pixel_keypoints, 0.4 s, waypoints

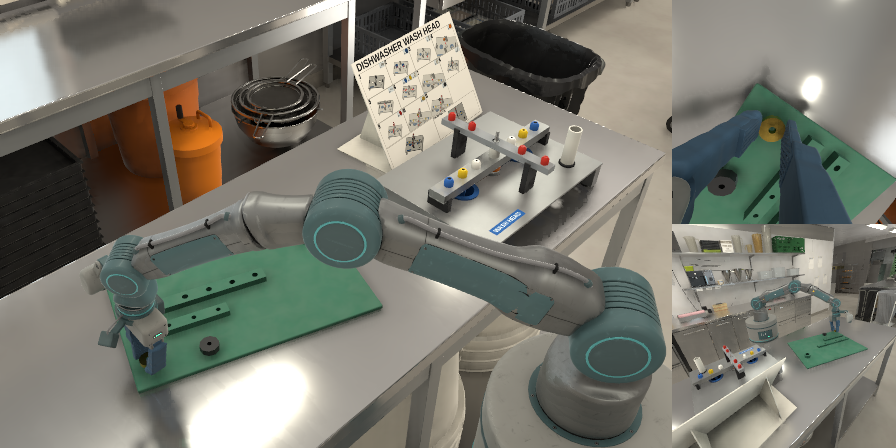R -354 236 1273, -12 68 72, -69 -58 43, 29. Base. Camera 1041, 1 -77 -64

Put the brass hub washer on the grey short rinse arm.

R318614506329683506316660504 B500500500
